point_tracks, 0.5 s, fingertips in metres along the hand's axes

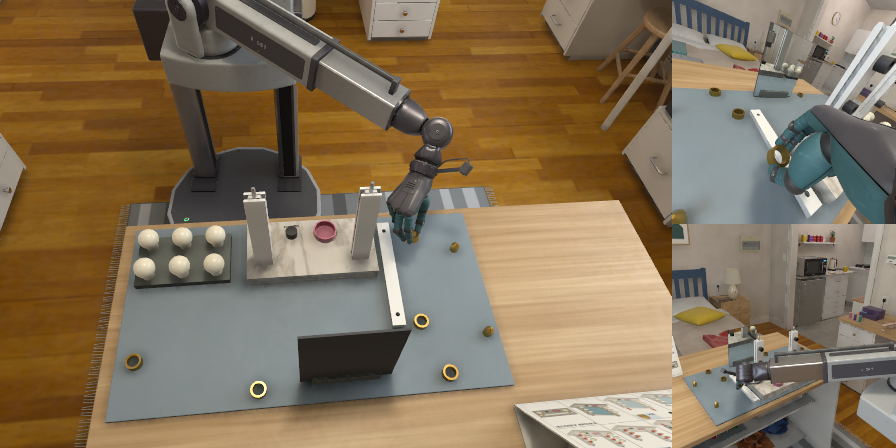R 174 22 1065, 8 82 57, -68 46 -57, 25, tips 15 26 122, 24 66 123, 6 66 123, -8 29 66, -17 31 58. Base. Camera 973, 5 -56 -83
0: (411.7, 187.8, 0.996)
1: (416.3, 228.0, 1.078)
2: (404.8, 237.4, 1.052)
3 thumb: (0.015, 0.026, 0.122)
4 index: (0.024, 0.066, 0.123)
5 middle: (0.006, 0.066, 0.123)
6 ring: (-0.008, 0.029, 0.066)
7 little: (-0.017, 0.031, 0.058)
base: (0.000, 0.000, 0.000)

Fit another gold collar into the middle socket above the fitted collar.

0: (363.9, 144.0, 1.044)
1: (374.9, 196.5, 1.044)
2: (361.9, 197.4, 1.037)
3 thumb: (0.016, 0.036, 0.119)
4 index: (0.023, 0.061, 0.122)
5 middle: (0.006, 0.059, 0.121)
6 ring: (-0.008, 0.029, 0.063)
7 little: (-0.016, 0.031, 0.058)
